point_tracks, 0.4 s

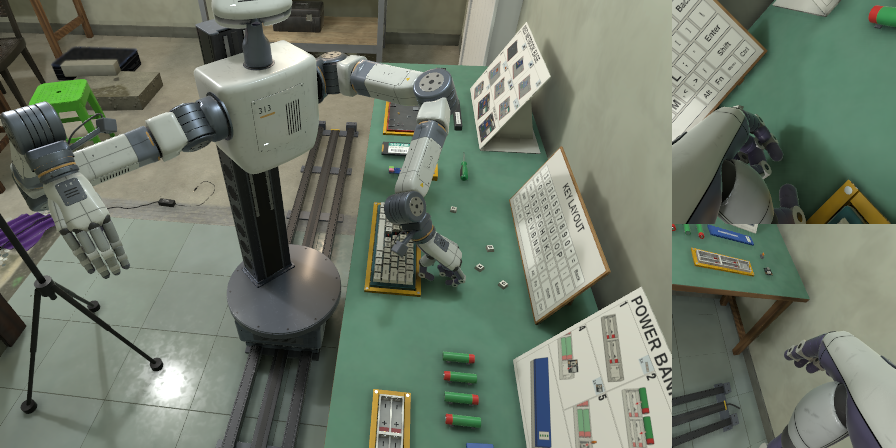R -399 38 831, 2 73 68, 62 53 -58, 96, tips 15 -12 123, 21 106 124, 4 106 125, -13 107 122, -28 104 102. L 249 141 1139, 2 73 68, -93 -24 29, 14, tips 17 -26 106, 17 -68 108, 6 -43 74, -10 -40 66, -22 -39 59. Camera 896, -2 -73 -68
0: (81.4, 191.7, 0.749)
1: (97.2, 227.0, 0.865)
2: (119.8, 263.5, 0.797)
3: (0.015, -0.012, 0.123)
4: (0.021, 0.106, 0.124)
5: (0.004, 0.106, 0.125)
6: (-0.013, 0.107, 0.122)
7: (-0.028, 0.104, 0.102)
10: (444.9, 246.9, 1.057)
11: (431.3, 279.6, 1.144)
12: (445.3, 283.5, 1.134)
13: (0.017, -0.026, 0.106)
14: (0.017, -0.068, 0.108)
15: (0.006, -0.043, 0.074)
16: (-0.010, -0.040, 0.066)
17: (-0.022, -0.039, 0.059)

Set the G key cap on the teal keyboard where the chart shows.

0: (81.5, 191.6, 0.749)
1: (97.3, 227.0, 0.865)
2: (119.9, 263.4, 0.797)
10: (459.4, 238.8, 1.038)
11: (444.7, 272.3, 1.125)
12: (458.6, 277.1, 1.113)
17: (-0.021, -0.039, 0.058)
